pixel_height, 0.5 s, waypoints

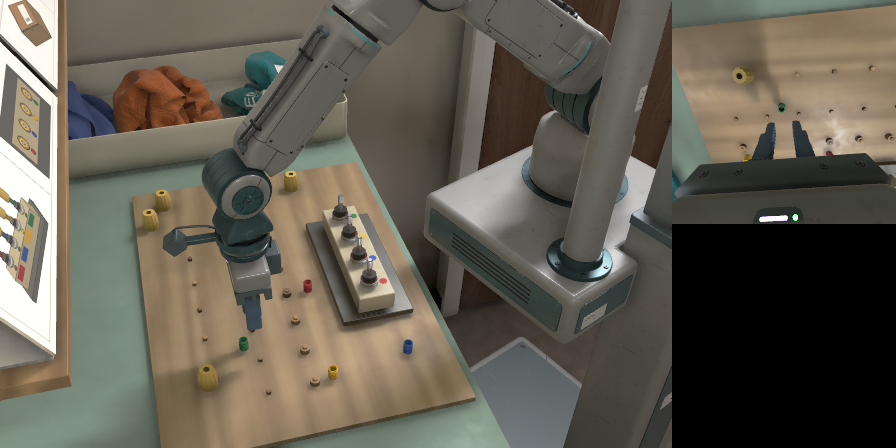R -117 793 780, 2 100 0, -26 0 96, 24. Base. Camera 867, 0 63 78, 100 0 0

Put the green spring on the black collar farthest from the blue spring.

R241326053500500501500 B500500500
